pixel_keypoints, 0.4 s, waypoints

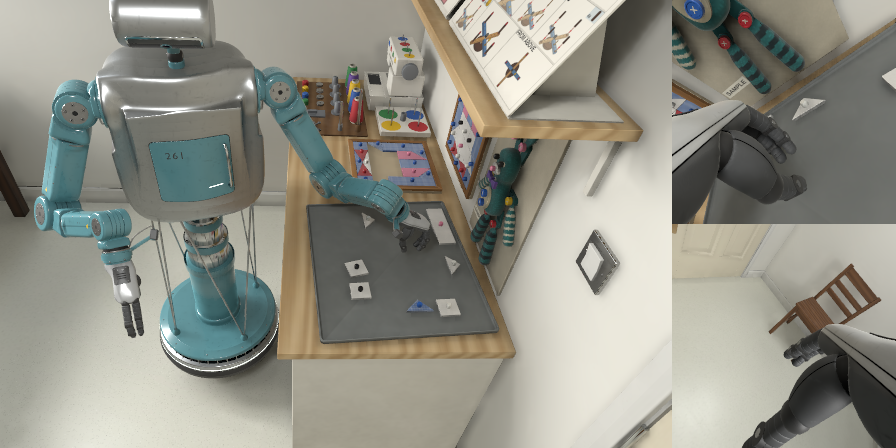R -477 211 1127, -6 74 67, 30 65 -69, 96, tips 15 -12 123, 21 106 124, 4 106 125. L 211 63 1315, -7 73 68, -92 21 -32, 27, tips 15 -26 125, 24 -68 126, 6 -68 126. Base. Camera 986, 6 -74 -67

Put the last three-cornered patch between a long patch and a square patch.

R290580500302602500302659500 L593544423575596426591588428t500500500i500500500m500500500 B500500500
